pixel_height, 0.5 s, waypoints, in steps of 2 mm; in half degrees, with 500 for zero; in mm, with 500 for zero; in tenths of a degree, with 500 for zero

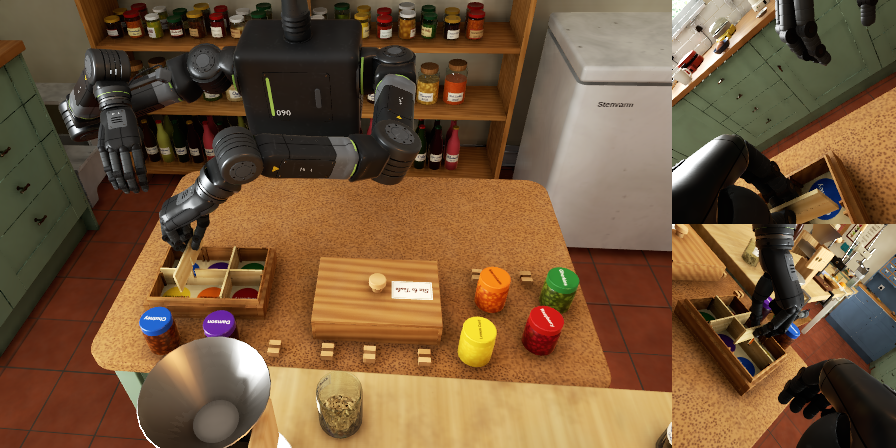R -410 593 837, 4 99 -13, 28 -14 -95, 60, tips 14 9 124, 21 84 125, 4 84 125, -13 85 122, -28 87 109. L -287 636 687, -6 100 -2, 100 6 7, 0, tips 11 -41 123, 22 -52 125, 5 -55 126, -10 -43 56, -22 -41 51. Base. Camera 1590, -2 66 75, 100 3 0

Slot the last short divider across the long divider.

R141176499500500500501t500500500i500500500m500500500r500499500l500500500 L192243475498495509500t507472487i498514494m500516491r500500500l501501501 B500500500
